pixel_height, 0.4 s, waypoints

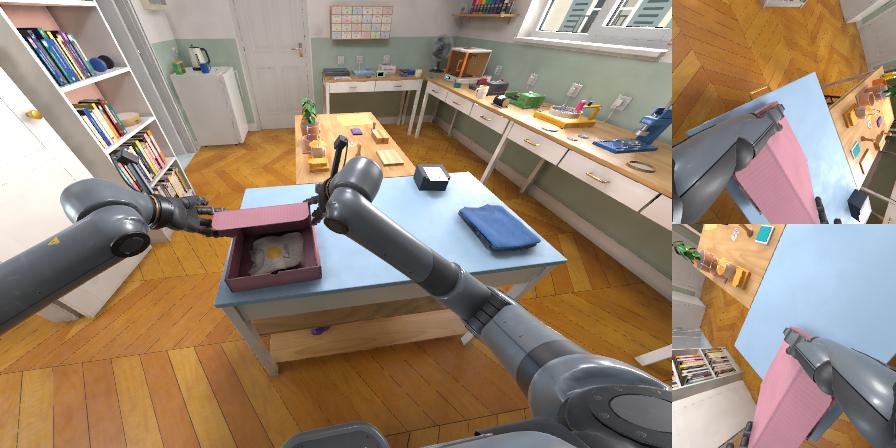R -110 333 450, -95 22 23, 31 80 51, 17, tips 58 103 74, 31 120 117, 6 153 101, -22 145 97. L -255 332 424, 81 22 55, 46 -81 -36, 17, tips 58 -103 74, 30 -119 117, 6 -153 102, -22 -145 95. Base. Head -9 43. Camera 580, 0 68 73, 100 0 0

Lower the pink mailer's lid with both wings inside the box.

R292205233506500501499t501500500i500500500m500499501r500500500 L230212234506500501499t501500500i500499500m500500500r500501502 B500500500 E499500
